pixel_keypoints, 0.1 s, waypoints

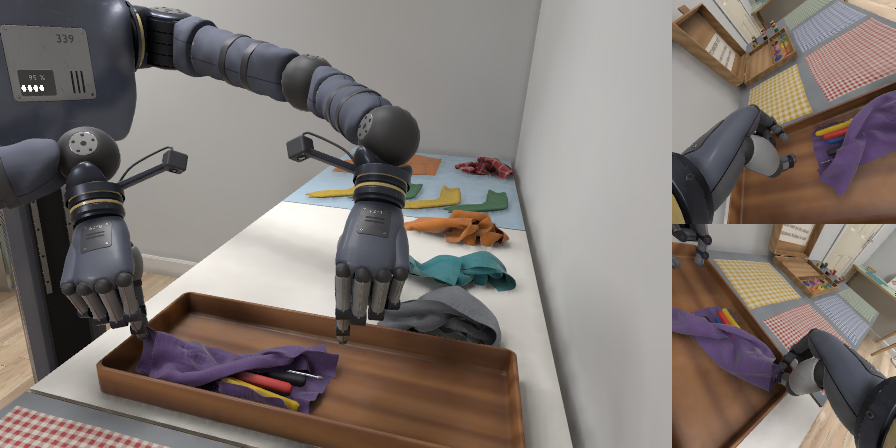R -236 123 591, 17 91 37, 24 32 -92, 0, tips 15 41 123, 17 53 124, 7 45 63, -10 42 56, -22 42 51. L 10 110 554, -13 93 34, 10 -33 94, 12, tips 15 -28 124, 15 -66 126, 7 -44 74, -10 -40 66, -22 -39 60. Base. Camera 401, 4 -94 -34

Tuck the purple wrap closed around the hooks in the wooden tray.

R269509495t501511496i502489495m500500501r500500500l500500500 L523498500508637497506655504t500500500i499500500m500500500r500500500l501500500 B500500499
